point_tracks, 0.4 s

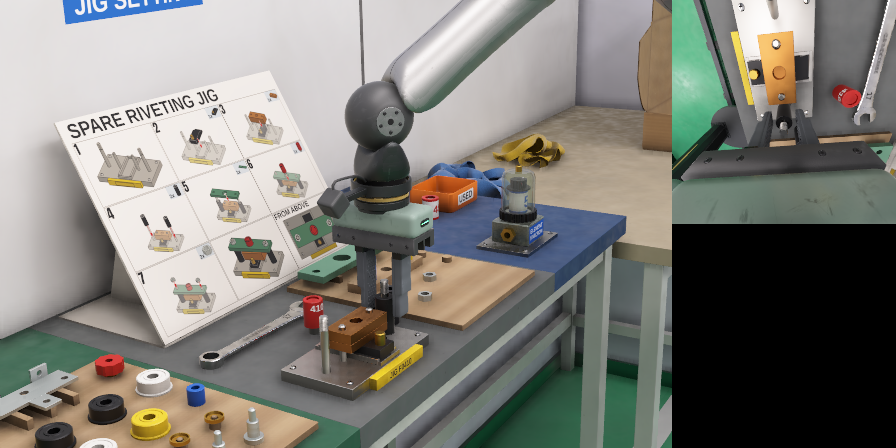R 57 92 1161, 4 95 30, -82 -14 55, 33. Camera 495, -4 -95 -30
0: (380.8, 203.7, 1.125)
1: (402.8, 305.0, 1.147)
2: (364.9, 296.8, 1.176)

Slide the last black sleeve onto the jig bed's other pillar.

0: (380.6, 193.2, 1.122)
1: (402.7, 295.0, 1.144)
2: (364.7, 287.2, 1.173)
